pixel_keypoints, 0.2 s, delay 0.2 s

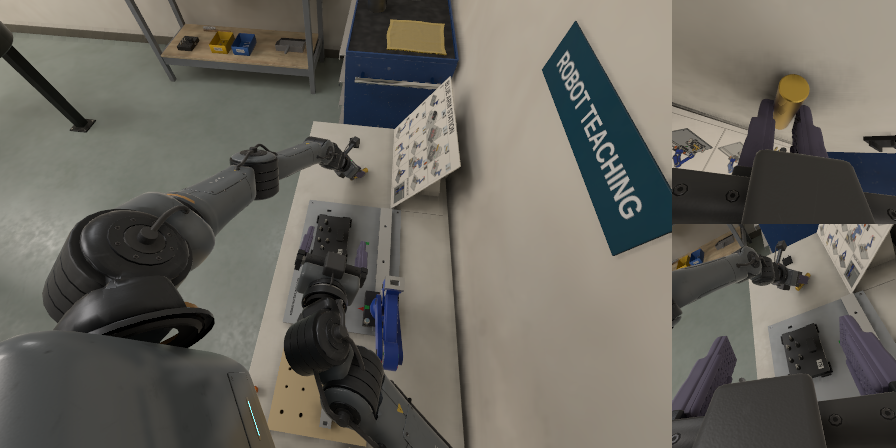R -1 36 527, 12 -58 80, 96 28 7, 94. L 91 -206 1059, 53 7 84, -55 -73 40, 19. Base. Head 61 61. Camera 1603, 0 -48 -88

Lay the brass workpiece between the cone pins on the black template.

R490598500 L507406492520416489524421496 B500500500 E500500
